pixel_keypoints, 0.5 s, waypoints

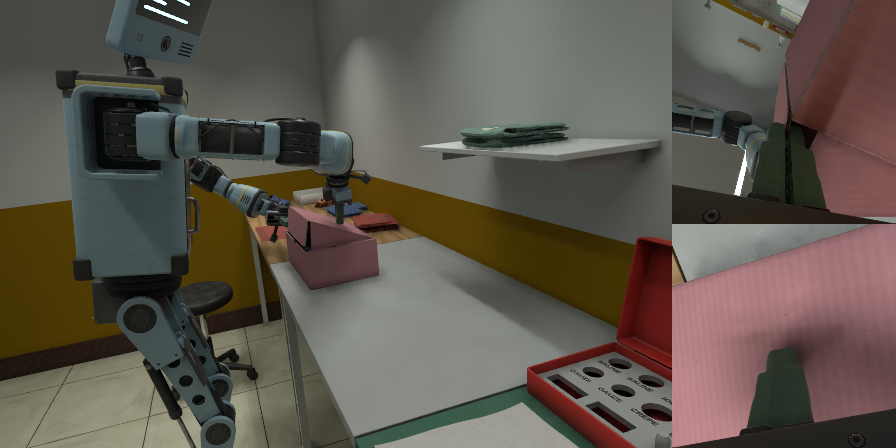R 11 -14 1305, 4 86 51, 29 48 -83, 0. L -163 0 1434, 32 19 -93, 94 4 33, 2. Base. Camera 466, -10 -97 -24

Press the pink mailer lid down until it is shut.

R501440500501490503504496497 L444491501453501500450500502
